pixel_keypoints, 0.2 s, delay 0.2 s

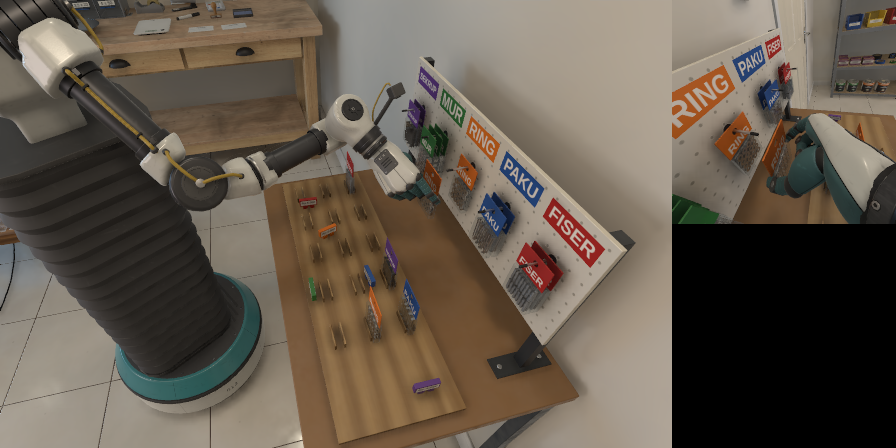R 191 -74 757, 69 37 62, 24 69 -68, 38, tips 15 11 125, 15 84 126, 6 45 63, -10 42 56, -22 41 51. Base. Camera 716, -1 -70 -71

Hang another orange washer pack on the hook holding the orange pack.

R561402489590434484599453497t501523497i502479497m500500500r500502499l500501500 B500500500
